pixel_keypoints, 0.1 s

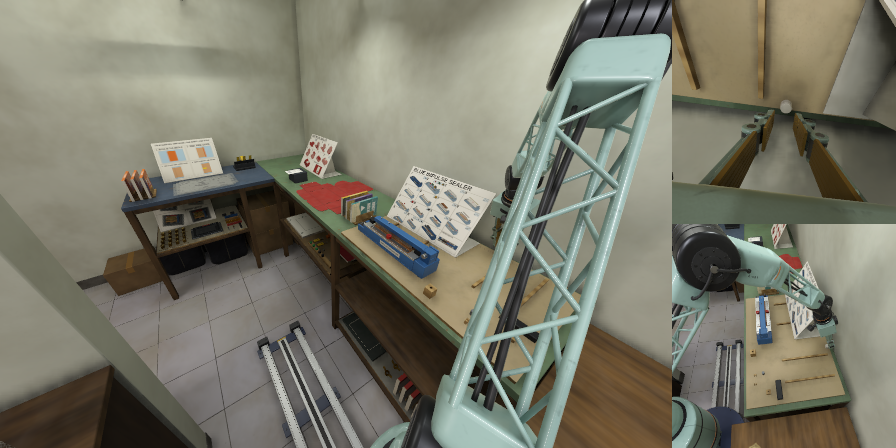R 718 83 967, 29 71 65, -53 -45 72, 39. Base. Camera 648, 0 -85 -53

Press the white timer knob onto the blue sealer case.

R671498501673533501658522501 B500500500
